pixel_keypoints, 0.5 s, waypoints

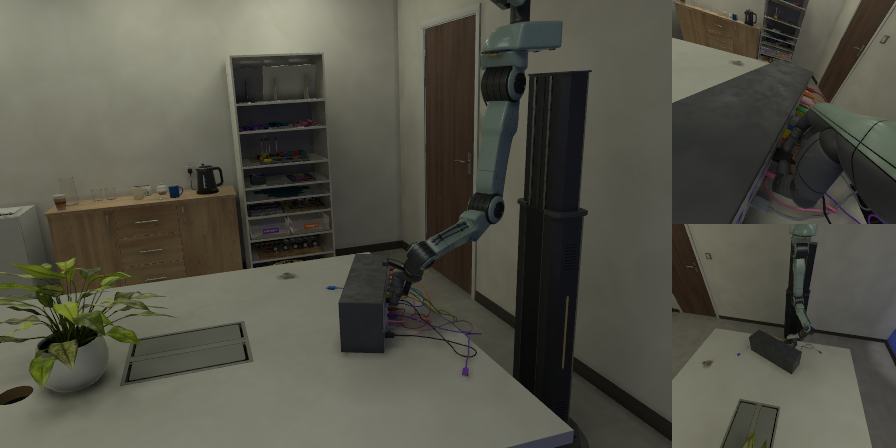R 188 264 1722, -27 91 30, 9 -29 95, 6, tips 20 37 129, 24 70 131, 8 54 76, -13 51 67. Base. Camera 1574, -5 -96 -26

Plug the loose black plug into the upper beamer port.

R562568501551617503551614497t505531482i506473481m500500500r500500500 B500500500
